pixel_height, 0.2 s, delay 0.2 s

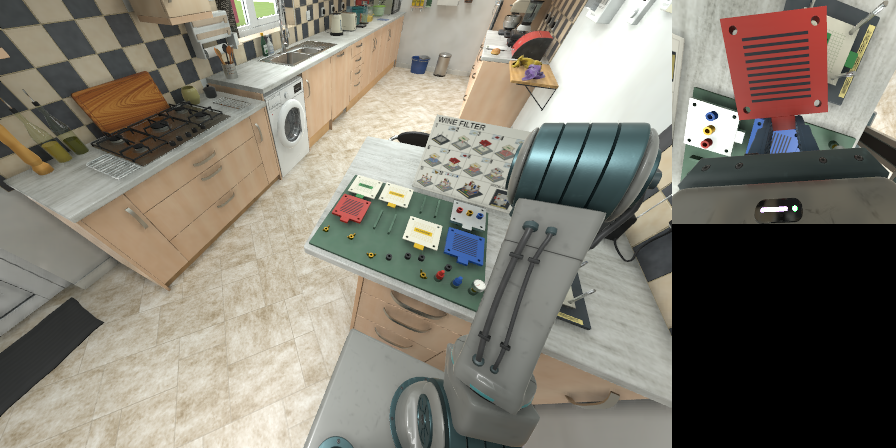R 533 522 404, 17 98 -1, -4 0 -100, 31. Base. Camera 670, 0 76 65, 100 0 0

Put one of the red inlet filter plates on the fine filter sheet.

R547244163501534499484 B500500500
